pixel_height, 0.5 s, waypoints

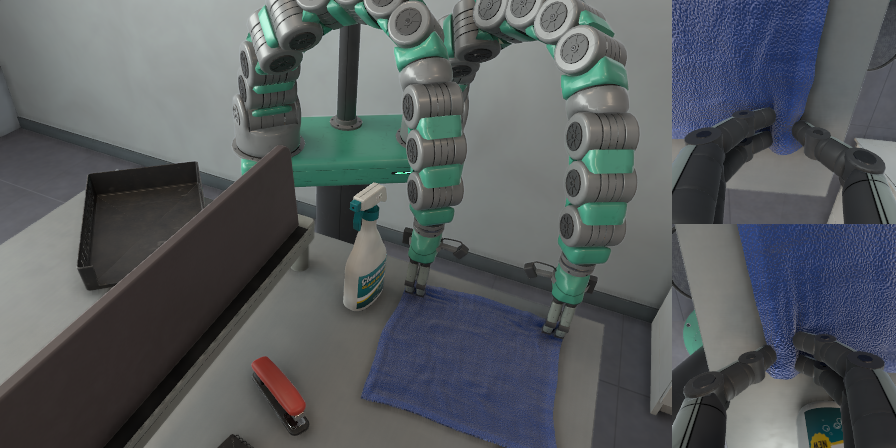R 196 795 841, 0 100 0, -37 0 -93, 12, tips 0 -14 145, 12 15 147, -12 15 146. L 448 795 739, 0 100 0, 37 1 93, 14, tips 0 15 146, 12 -15 147, -12 -17 146. Camera 814, 2 61 79, 100 -3 0

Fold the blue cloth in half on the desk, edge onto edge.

R419283018500500500488t500509500i500491500m500494500 L551321017501500500486t500491500i500508500m500507501
